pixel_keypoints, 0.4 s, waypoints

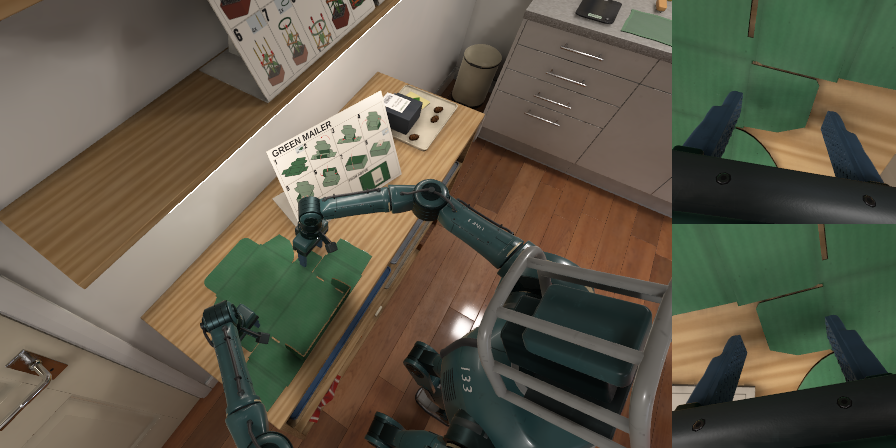R -75 88 1112, -4 58 81, -55 66 -51, 71. L -239 301 979, 5 47 88, -55 75 -37, 71. Base. Camera 1863, 0 -53 -85

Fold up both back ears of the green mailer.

R470520500479536500462569500 L402647519404684517424641516
